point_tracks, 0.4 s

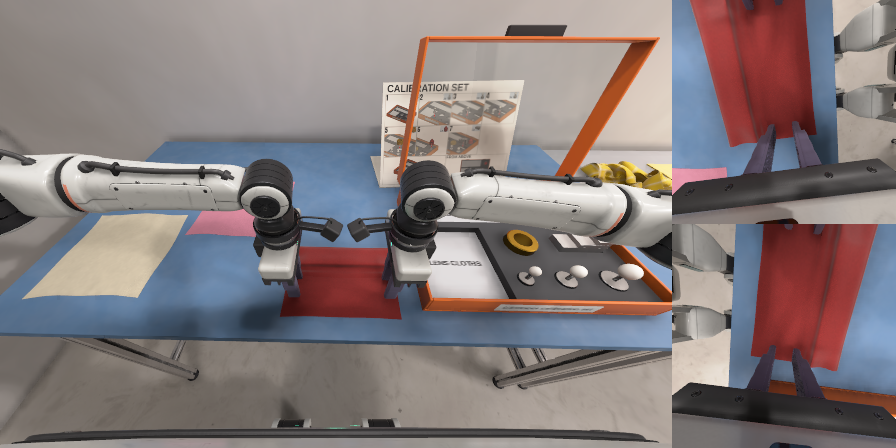R 114 130 481, 0 67 75, 2 -75 67, 30. L -88 128 483, 0 67 75, -2 75 -67, 30. Base. Head 0 48. Camera 471, 0 -67 -74
0: (400.7, 251.8, 0.391)
1: (390.0, 294.9, 0.464)
2: (386.7, 273.1, 0.497)
10: (285.0, 250.2, 0.393)
11: (292.6, 293.5, 0.466)
12: (295.8, 271.9, 0.499)
base: (0.000, 0.000, 0.000)
head: (-0.001, 0.836)

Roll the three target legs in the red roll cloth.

0: (403.9, 255.9, 0.372)
1: (392.2, 300.3, 0.444)
2: (388.6, 277.3, 0.478)
10: (282.3, 254.1, 0.375)
11: (290.6, 298.6, 0.447)
12: (294.1, 275.9, 0.481)
